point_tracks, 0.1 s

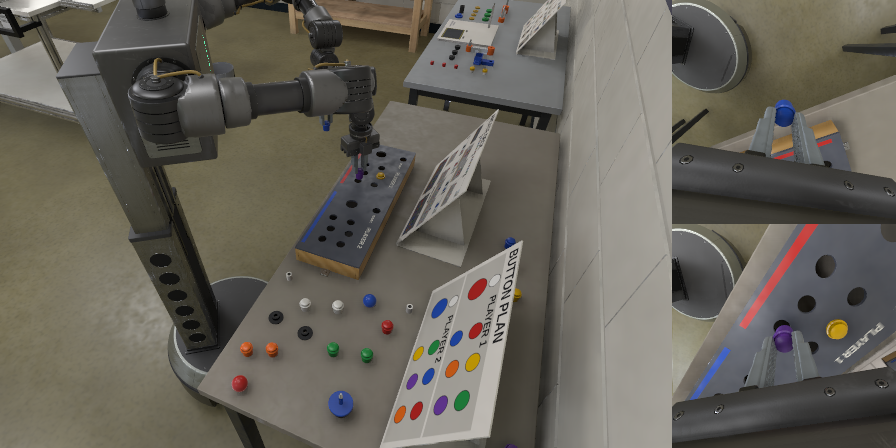R 74 -178 1315, 1 71 70, 89 -33 32, 20. L -34 -358 1432, 1 71 71, 87 -35 35, 21. Base. Camera 907, -1 -71 -70
0: (359.4, 134.3, 1.231)
1: (352.7, 168.8, 1.309)
2: (363.8, 165.1, 1.321)
10: (324.2, 86.3, 1.348)
11: (330.3, 117.5, 1.439)
12: (319.9, 120.7, 1.425)
base: (0.000, 0.000, 0.000)

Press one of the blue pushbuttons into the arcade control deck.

0: (359.2, 134.6, 1.231)
1: (355.4, 168.1, 1.312)
2: (361.0, 166.3, 1.318)
10: (324.2, 86.3, 1.347)
11: (327.7, 118.3, 1.436)
12: (322.5, 119.9, 1.429)
